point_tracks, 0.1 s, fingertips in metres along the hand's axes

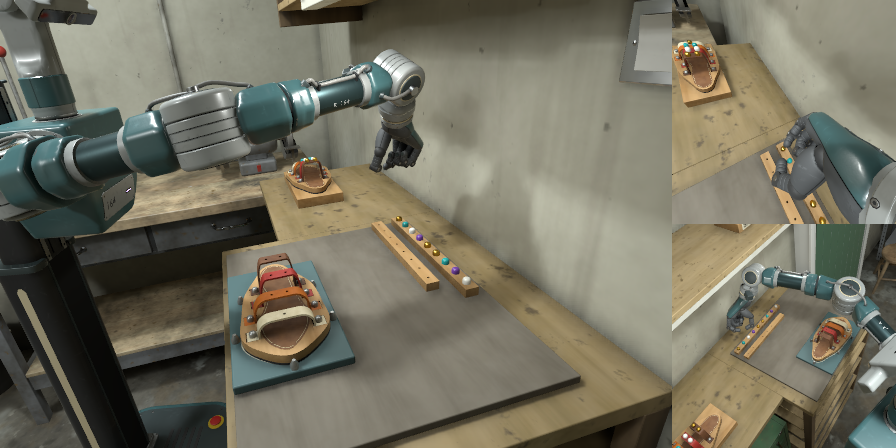R 95 -107 844, -28 85 46, 58 -23 78, 9, tips 17 30 107, 18 64 108, 6 43 74, -10 40 66, -21 39 60. Base. Camera 415, -8 -91 -41
0: (400.9, 116.0, 0.790)
1: (377.2, 172.6, 0.833)
2: (384.1, 170.8, 0.856)
3 thumb: (0.017, 0.030, 0.107)
4 index: (0.018, 0.064, 0.108)
5 middle: (0.006, 0.043, 0.074)
6 ring: (-0.010, 0.040, 0.066)
7 little: (-0.021, 0.039, 0.060)
base: (0.000, 0.000, 0.000)

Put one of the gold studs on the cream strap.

0: (400.3, 124.2, 0.805)
1: (381.5, 180.7, 0.850)
2: (388.9, 178.5, 0.871)
7 little: (-0.022, 0.039, 0.059)
